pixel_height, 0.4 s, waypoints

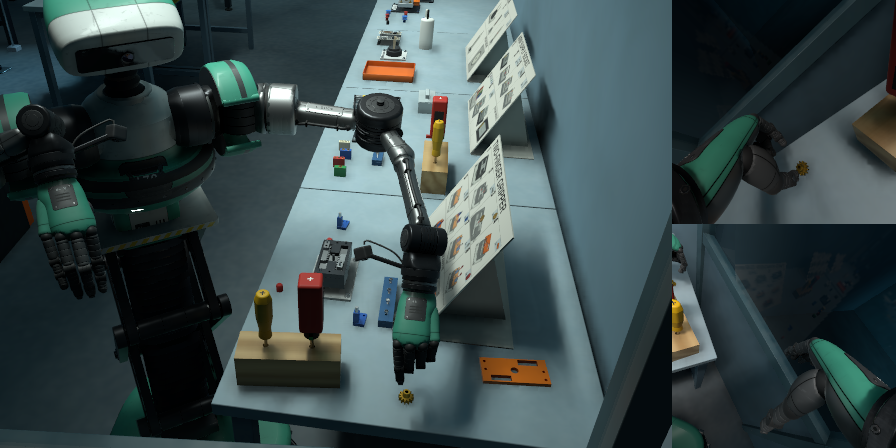R -376 584 763, 0 100 0, 45 0 -89, 96, tips 15 -12 123, 21 106 124, 4 106 125, -13 107 122, -28 104 102. L 118 799 760, -1 100 -1, 17 1 99, 26, tips 15 -19 125, 15 -75 126, 6 -43 74, -10 -40 66, -22 -39 59. Base. Camera 883, 0 55 83, 100 0 0

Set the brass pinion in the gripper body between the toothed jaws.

R090264299 L406388027500500500501t500500500i500500500m500500500r500500500l500500500 B500500500
